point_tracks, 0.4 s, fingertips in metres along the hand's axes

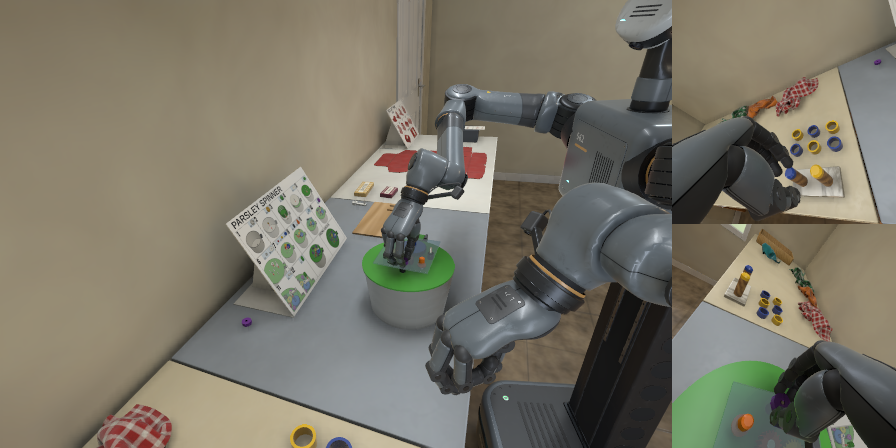R 161 81 867, 8 88 47, -72 38 -59, 15, tips 15 31 124, 25 62 124, 6 63 125, -13 42 57. L 158 178 436, 8 87 48, 99 -13 7, 23, tips 16 -27 124, 25 -67 125, 6 -67 125, -13 -40 66. Base. Camera 662, -7 -88 -47
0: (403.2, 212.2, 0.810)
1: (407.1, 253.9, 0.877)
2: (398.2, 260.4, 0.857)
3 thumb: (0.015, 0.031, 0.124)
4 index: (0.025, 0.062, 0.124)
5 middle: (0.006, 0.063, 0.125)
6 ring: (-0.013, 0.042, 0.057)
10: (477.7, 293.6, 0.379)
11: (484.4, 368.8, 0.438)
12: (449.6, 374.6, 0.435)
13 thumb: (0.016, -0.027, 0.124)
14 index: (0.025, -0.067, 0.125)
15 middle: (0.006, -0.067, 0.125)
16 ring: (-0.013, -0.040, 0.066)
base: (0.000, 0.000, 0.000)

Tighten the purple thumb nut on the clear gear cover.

0: (401.5, 212.0, 0.812)
1: (405.5, 256.6, 0.868)
2: (397.1, 257.2, 0.869)
3 thumb: (0.022, 0.065, 0.109)
4 index: (0.024, 0.048, 0.119)
5 middle: (0.006, 0.046, 0.117)
10: (476.7, 293.7, 0.379)
11: (483.5, 368.9, 0.438)
12: (448.7, 374.7, 0.435)
13 thumb: (0.017, -0.027, 0.124)
16 ring: (-0.013, -0.041, 0.066)
